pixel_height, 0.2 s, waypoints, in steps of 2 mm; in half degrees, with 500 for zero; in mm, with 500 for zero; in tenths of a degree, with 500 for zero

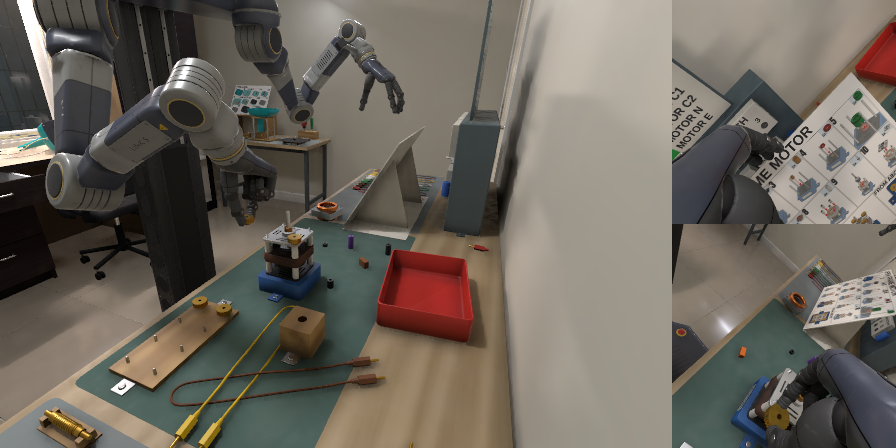R -159 224 568, 0 100 0, 31 0 95, 8, tips 15 31 124, 15 63 125, 6 45 62, -10 43 55, -22 42 51. L 130 69 1077, 0 100 0, -81 0 58, 96, tips 15 12 123, 21 -106 124, 4 -106 125, -13 -107 122, -28 -104 102. Base. Camera 1202, 1 39 92, 100 -2 0

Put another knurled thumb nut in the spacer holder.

R232236476500511500492t502519493i503481493m500500500r500500500l500500500 L378107567500500500500 B500500500
